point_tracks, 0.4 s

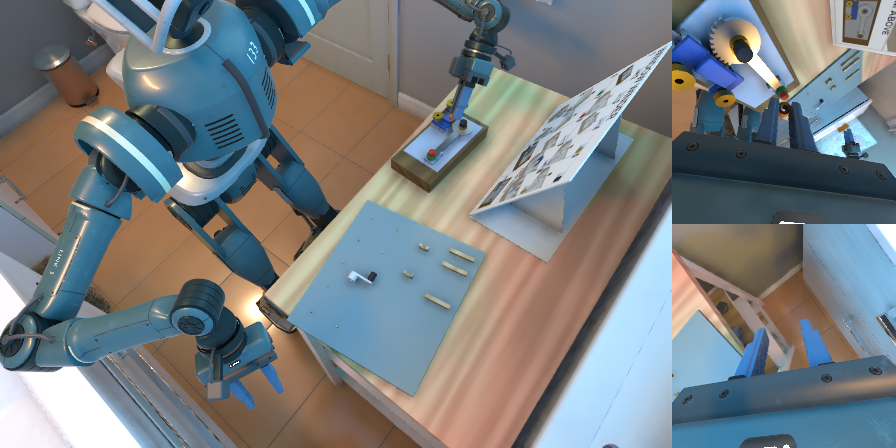R -119 274 714, 33 77 54, -89 45 -10, 41. L 275 -254 1004, -26 88 39, 6 42 -91, 14. Base. Camera 894, -12 -50 -86
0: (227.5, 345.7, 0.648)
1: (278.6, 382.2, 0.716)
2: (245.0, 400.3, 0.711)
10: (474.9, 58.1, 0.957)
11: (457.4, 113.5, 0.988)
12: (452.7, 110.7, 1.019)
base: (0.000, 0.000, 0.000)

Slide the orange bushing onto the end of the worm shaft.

10: (494.6, 43.9, 1.017)
11: (473.2, 95.1, 1.065)
12: (467.0, 91.9, 1.077)
